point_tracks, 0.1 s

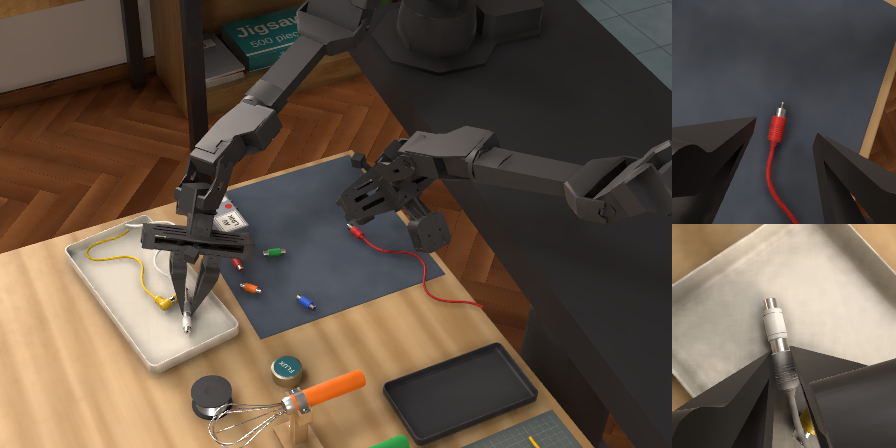R -203 111 1510, -19 96 22, -95 -12 -27, 11. L 42 -19 1602, -31 36 88, 79 -41 45, 36. Camera 1876, 3 -74 -67
0: (200.6, 220.2, 1.483)
1: (197.7, 305.1, 1.514)
2: (175.6, 302.8, 1.506)
10: (393.8, 177.0, 1.496)
11: (379.1, 202.2, 1.614)
12: (348.8, 217.7, 1.589)

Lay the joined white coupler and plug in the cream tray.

0: (200.7, 220.4, 1.483)
1: (203.2, 305.8, 1.517)
2: (170.3, 302.4, 1.504)
10: (393.8, 177.1, 1.496)
11: (379.0, 202.3, 1.614)
12: (348.8, 217.8, 1.589)
